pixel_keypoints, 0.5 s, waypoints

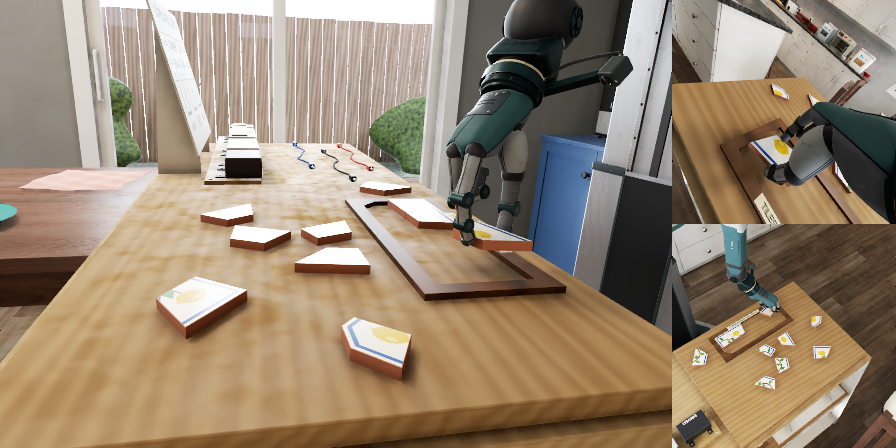R 150 3 482, 5 99 16, -82 13 -56, 26, tips 14 18 124, 15 74 125, 6 44 66. Camera 203, 3 -96 -29

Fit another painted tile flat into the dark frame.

R627336619642498588620503617t500505500i501495499m500500500
